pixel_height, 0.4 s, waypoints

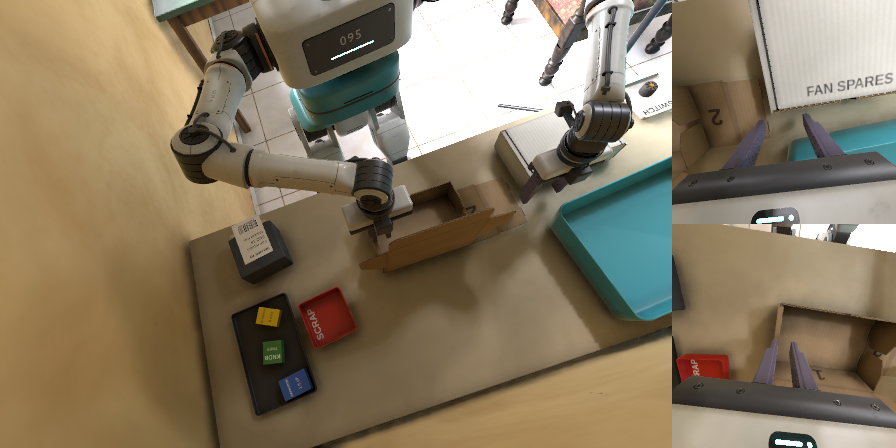R -27 763 266, 0 100 0, 96 1 29, 22. L 349 796 360, -1 100 0, 96 1 29, 69. Base. Camera 846, -16 92 36, 99 17 0

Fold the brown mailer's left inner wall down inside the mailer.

R379236069501500499499 L541190031500500500500 B500500500
